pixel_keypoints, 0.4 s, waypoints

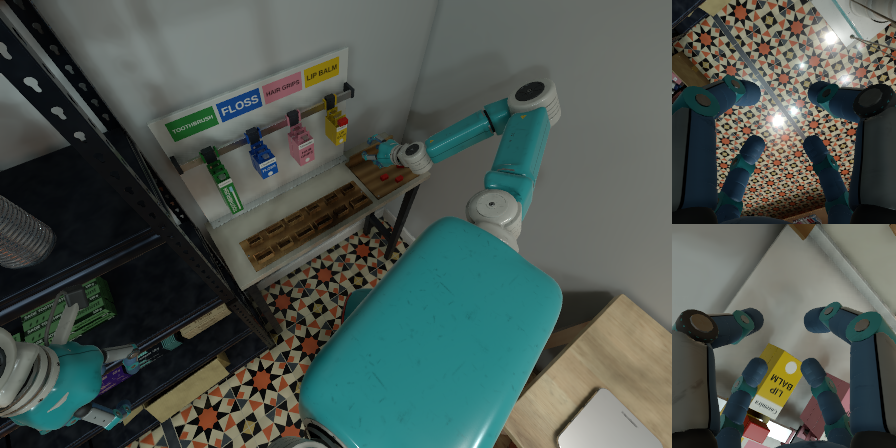R 121 -248 1048, -51 -29 81, -82 45 -35, 42, tips 0 -28 123, 27 0 123, 0 27 123, -27 0 123. L -295 213 403, -2 51 86, 66 -63 40, 48, tips 0 31 123, 30 0 124, 0 -30 124, -30 0 124. Base. Camera 976, 1 -52 -86

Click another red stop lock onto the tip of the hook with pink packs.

R559391565551401574536411574t500500500i500500500m500500500r500500500 L198731500298709502246778498t500500500i500500500m500500500r500500500 B500500500
